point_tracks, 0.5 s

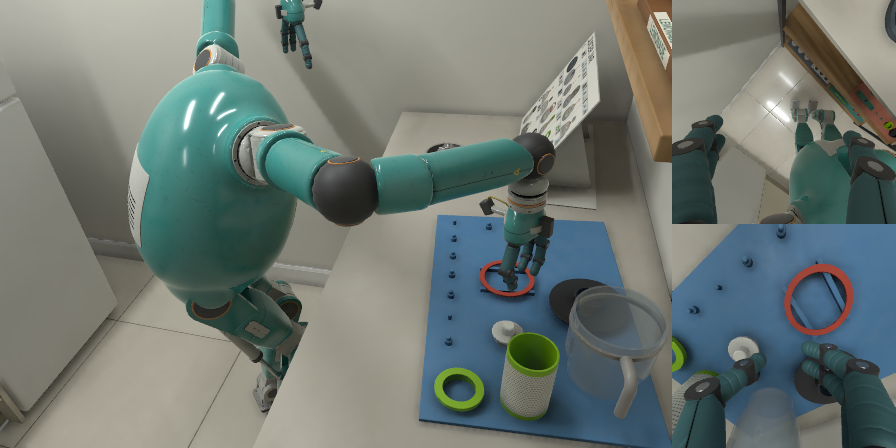R 326 88 946, 13 82 56, 69 -48 54, 38, tips 0 -28 145, 12 27 147, -12 28 147. L -100 -450 1424, 10 79 60, 40 52 -75, 126, tips 0 75 145, 12 -74 147, -12 -74 147. Base. Camera 767, -9 -79 -60
0: (524.1, 217.1, 0.879)
1: (511.3, 282.1, 0.930)
2: (527.9, 264.5, 0.961)
3: (0.000, -0.028, 0.145)
4: (0.012, 0.027, 0.147)
5: (-0.012, 0.028, 0.147)
10: (290.9, 6.8, 1.352)
11: (307.3, 61.7, 1.369)
12: (288.2, 46.1, 1.479)
13: (0.000, 0.075, 0.145)
14: (0.012, -0.074, 0.147)
15: (-0.012, -0.074, 0.147)
base: (0.000, 0.000, 0.000)

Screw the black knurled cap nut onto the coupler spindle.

0: (544.7, 273.1, 0.822)
1: (530.4, 339.7, 0.872)
2: (548.8, 319.4, 0.903)
10: (290.9, 6.6, 1.352)
11: (307.3, 61.5, 1.369)
12: (288.2, 45.9, 1.479)
